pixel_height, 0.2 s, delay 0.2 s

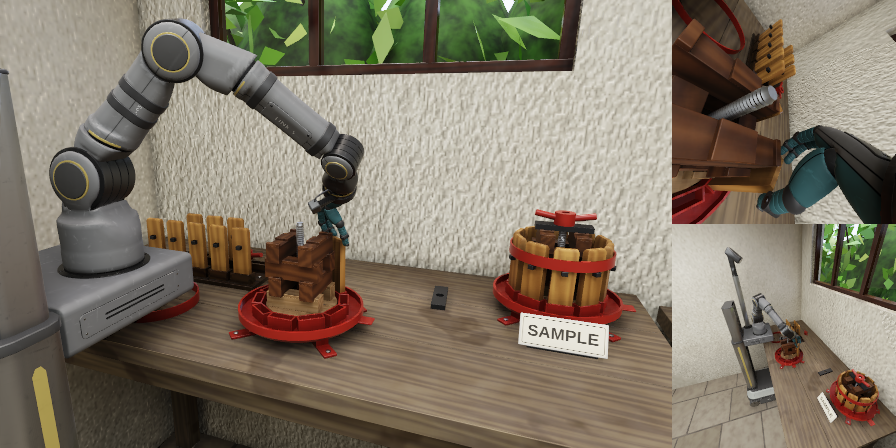R 4 270 913, 28 95 16, -47 -1 88, 50, tips 12 8 105, 20 73 105, 5 69 105. Base. Camera 444, 0 26 97, 100 0 0

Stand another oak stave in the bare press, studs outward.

R328216214499485502479t500512500i500488500m500491500 B500500500
